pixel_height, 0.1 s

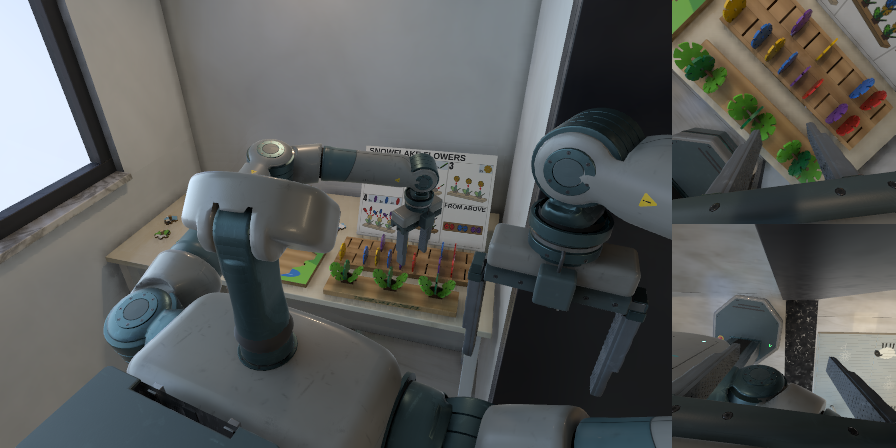R 206 424 346, 0 100 0, 90 0 -44, 128. L 164 703 938, -2 99 15, 81 -7 58, 66. Base. Camera 845, -3 54 84, 100 5 0

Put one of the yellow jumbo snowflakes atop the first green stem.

R530360421500500500500 L401247143505524503462 B500500500
